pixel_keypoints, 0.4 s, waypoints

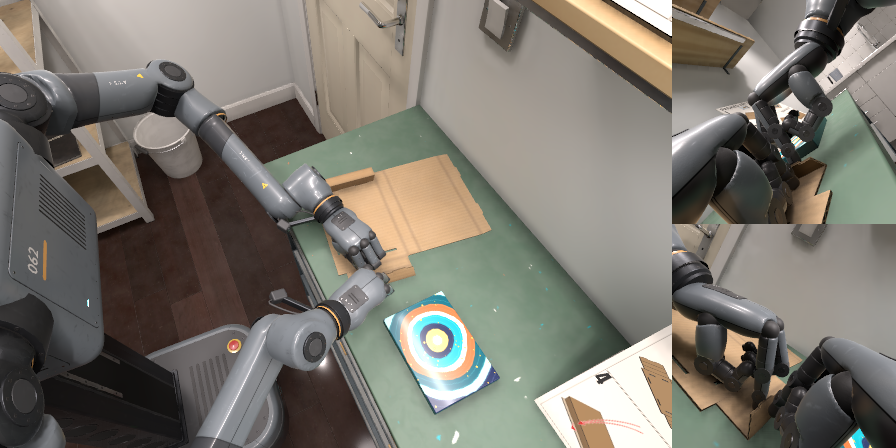R 67 121 788, 31 16 94, 69 -71 -11, 0, tips 24 43 81, 23 45 123, 6 44 75, -13 40 67. L 64 100 818, 47 81 36, -45 -13 88, 0, tips 23 -44 81, 24 -49 124, 6 -44 75, -13 -40 67. Base. Camera 756, -6 -54 -84

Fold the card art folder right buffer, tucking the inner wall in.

R520598498532601500539591499t500502500i500503501m500500500r500500500 L505512516530579518535584519t500500500i500502499m500500500r500500501 B500500500
